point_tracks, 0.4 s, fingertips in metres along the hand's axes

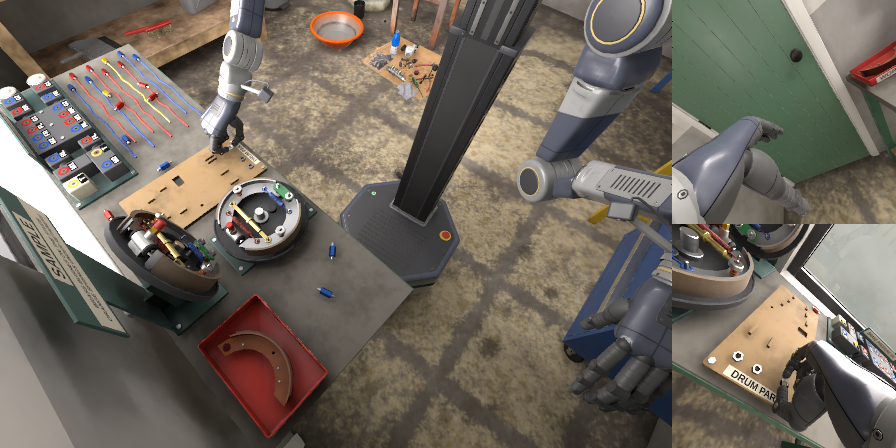R -275 -197 823, -2 48 88, -69 63 -36, 4, tips 18 33 106, 18 60 108, 6 44 65, -10 41 59, -22 40 53. L 357 186 449, -19 66 72, 55 -53 64, 96, tips 15 12 123, 21 -106 124, 4 -106 125, -13 -107 122, -28 -104 102. Base. Camera 640, 2 -48 -88
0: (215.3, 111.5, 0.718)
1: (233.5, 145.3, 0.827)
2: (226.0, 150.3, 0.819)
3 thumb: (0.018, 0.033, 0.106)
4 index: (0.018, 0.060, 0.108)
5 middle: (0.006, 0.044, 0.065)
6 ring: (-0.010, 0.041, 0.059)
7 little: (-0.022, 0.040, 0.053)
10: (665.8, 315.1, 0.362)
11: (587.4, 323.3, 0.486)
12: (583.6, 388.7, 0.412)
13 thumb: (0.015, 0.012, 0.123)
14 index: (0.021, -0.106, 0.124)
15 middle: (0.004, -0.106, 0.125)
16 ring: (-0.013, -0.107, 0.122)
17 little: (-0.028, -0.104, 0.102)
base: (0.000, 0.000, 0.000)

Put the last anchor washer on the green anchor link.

0: (214.6, 109.4, 0.711)
1: (232.4, 144.1, 0.820)
2: (226.1, 148.3, 0.813)
3 thumb: (0.018, 0.036, 0.105)
4 index: (0.019, 0.056, 0.106)
5 middle: (0.006, 0.045, 0.065)
6 ring: (-0.010, 0.041, 0.058)
7 little: (-0.022, 0.041, 0.052)
10: (665.6, 315.2, 0.362)
11: (587.3, 323.3, 0.486)
12: (583.5, 388.7, 0.412)
